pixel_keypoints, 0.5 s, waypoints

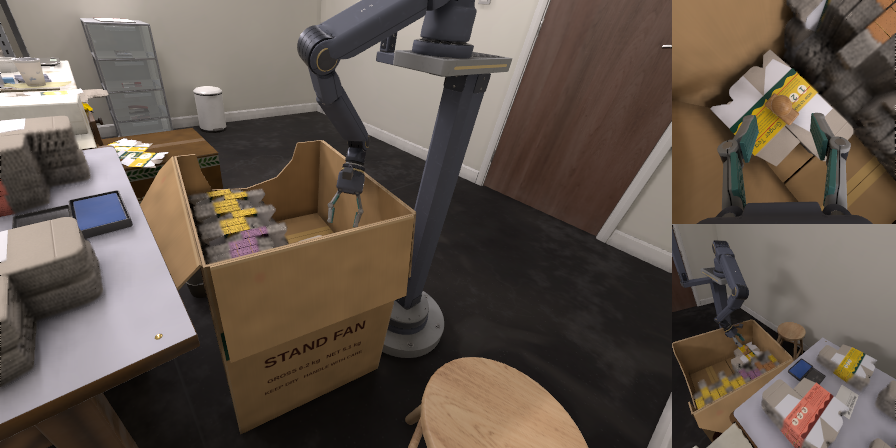R 20 -8 887, -19 98 1, -97 -19 11, 60. Camera 1059, 7 -83 -56

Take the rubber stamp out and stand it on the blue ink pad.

R512465503517531504489522503
